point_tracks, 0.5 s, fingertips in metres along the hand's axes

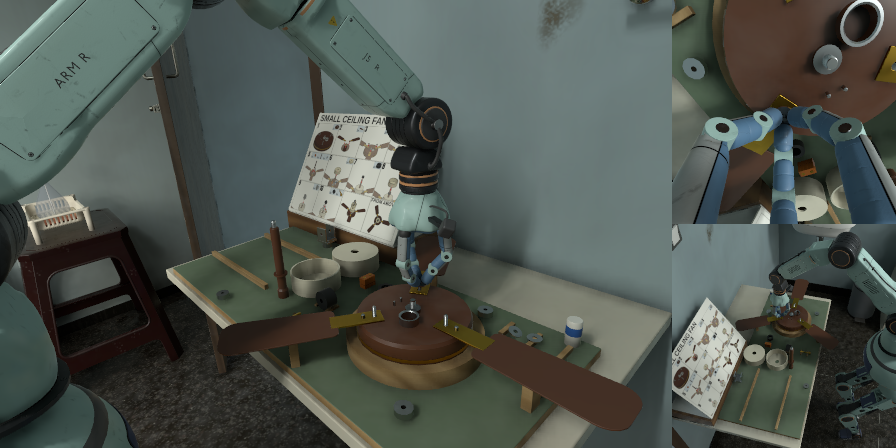R 140 86 699, 8 94 34, -96 -2 26, 6, tips 0 -11 147, 11 6 147, -9 5 147. Base. Camera 1198, -8 -93 -35
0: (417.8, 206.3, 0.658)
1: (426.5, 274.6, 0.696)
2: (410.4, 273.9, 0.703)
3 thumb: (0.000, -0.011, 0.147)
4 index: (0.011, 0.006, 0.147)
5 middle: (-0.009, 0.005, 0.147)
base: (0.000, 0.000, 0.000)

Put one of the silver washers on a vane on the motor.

0: (417.8, 213.1, 0.662)
1: (424.5, 280.5, 0.700)
2: (412.5, 279.9, 0.706)
3 thumb: (0.000, -0.005, 0.144)
4 index: (0.003, 0.002, 0.143)
5 middle: (-0.001, 0.001, 0.142)
